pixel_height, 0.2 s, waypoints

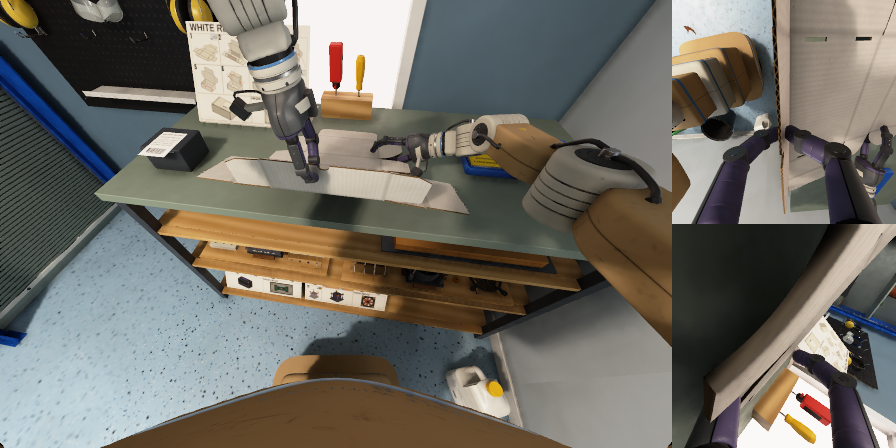R 121 386 561, -80 43 41, -52 -84 -13, 15, tips 0 -13 147, 0 18 147. L -39 257 317, 21 98 2, 14 -5 99, 0, tips 0 7 144, 0 -6 146. Base. Head 0 52. Camera 433, 0 79 62, 100 0 0

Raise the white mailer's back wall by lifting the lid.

R377153046502500501496t500500500i500495500 L313172176t500476485i500536474 B500500500
